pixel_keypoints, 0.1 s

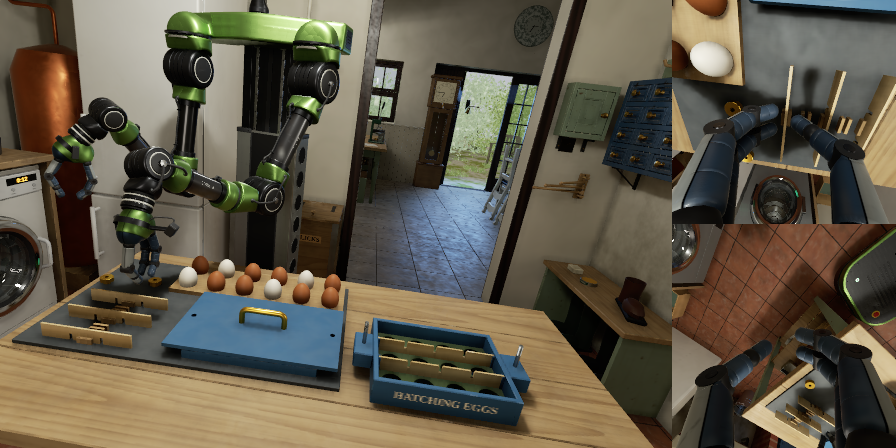R -719 -85 1006, -22 95 23, 75 2 66, 25, tips 0 -22 145, 12 20 146, -12 20 146. L -424 107 810, -11 90 41, -9 41 -91, 13, tips 0 16 146, 12 -15 146, -12 -14 147. Base. Camera 501, 12 -94 -32

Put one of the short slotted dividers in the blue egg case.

R239387500224451497248453502t500500500i500500500m500500500 L295505506296586502307571509t500500500i500500499m500500499
